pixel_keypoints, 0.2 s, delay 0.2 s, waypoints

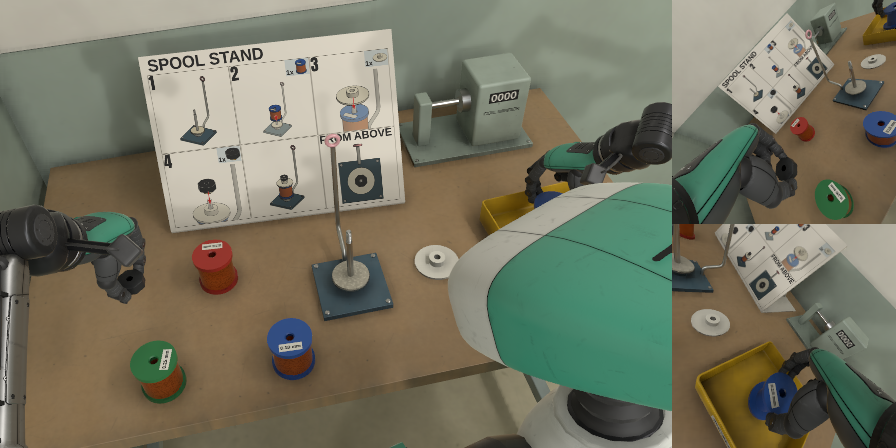R 351 -31 1008, 5 70 72, -63 -54 56, 54, tips 16 12 125, 24 81 125, 6 82 125, -10 42 56, -22 42 51. L -260 72 794, 6 69 72, -19 72 -67, 15, tips 14 -26 124, 15 -66 125, 6 -45 62, -10 -43 56, -22 -42 51. Base. Camera 795, -5 -69 -72

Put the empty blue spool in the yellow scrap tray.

R732383500731485504701456496t501521497i499489499m500489498r500499501l500500500 L265485500292592506299573494t501487497i502513496m500500500r500501500l501500500 B500500500
